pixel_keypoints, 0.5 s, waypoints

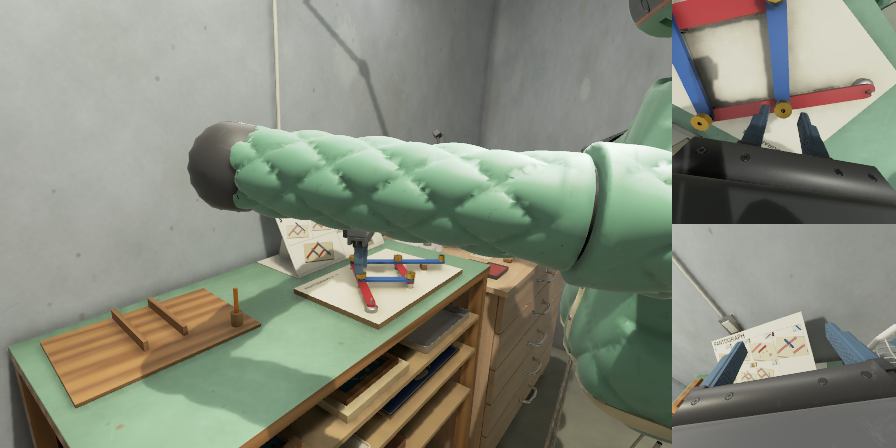R 201 -218 1358, -92 -4 40, 40 -2 92, 110. L 64 109 1039, 0 96 27, -28 26 -92, 40. Camera 1345, 0 -96 -28

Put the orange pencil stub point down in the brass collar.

R594401499 L499466433506543443497532436
